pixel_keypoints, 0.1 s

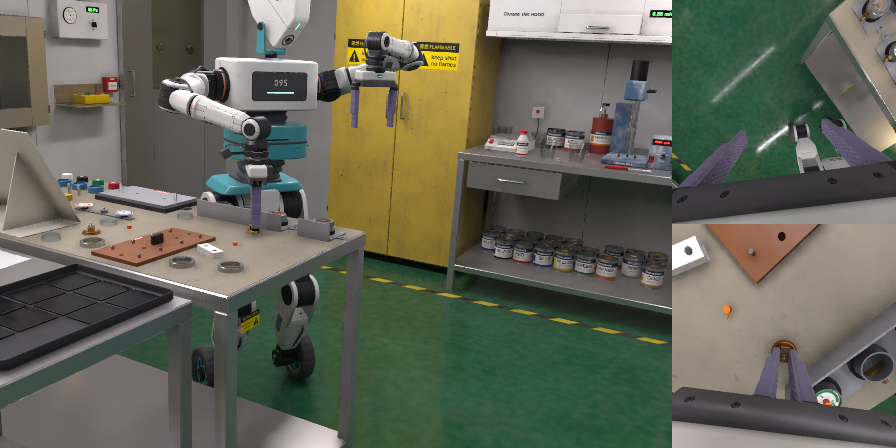R -221 -3 1861, -4 97 25, -20 -25 95, 15. L 119 -326 2206, -5 97 25, -86 9 -51, 128. Base. Camera 512, 5 -97 -25

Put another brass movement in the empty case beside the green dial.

R420413496420480500418477492 L538293500 B500500500
